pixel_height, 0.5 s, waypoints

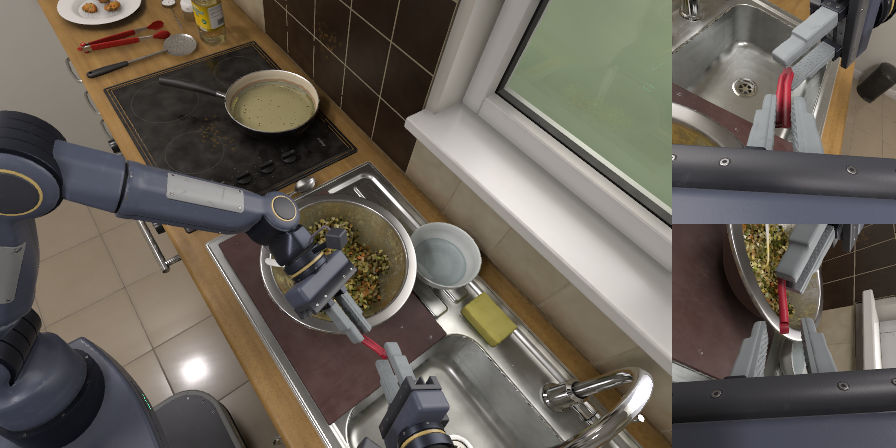R 125 613 152, -20 41 89, 22 -87 45, 30. L 79 608 194, 64 44 -63, -58 -25 -77, 14. Camera 798, 6 84 54, 100 -7 0

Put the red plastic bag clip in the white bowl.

R385354182500500500491 L358329191500500500495
